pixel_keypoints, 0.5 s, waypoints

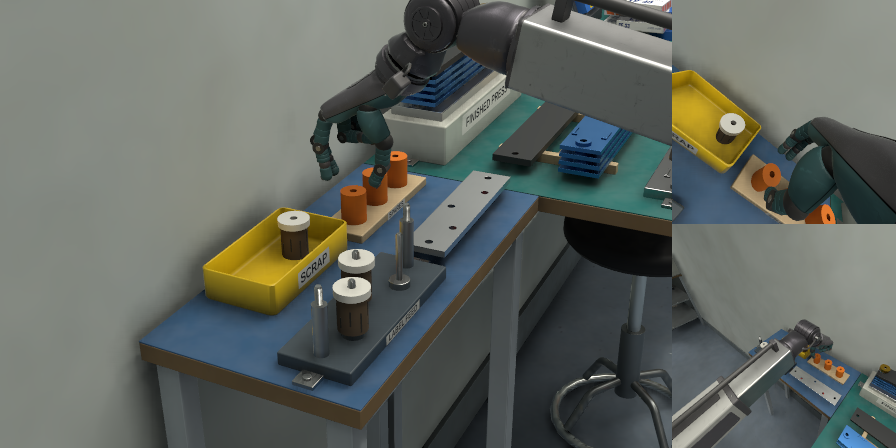R 19 -63 1221, 4 89 46, -88 -19 44, 47, tips 15 17 122, 24 78 123, 7 78 123, -9 31 78, -18 33 70. Base. Camera 575, -4 -89 -45

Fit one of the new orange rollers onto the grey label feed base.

R514318511539460512495448510t500500500i500500500m500500500r500500499l500500501 B500500500
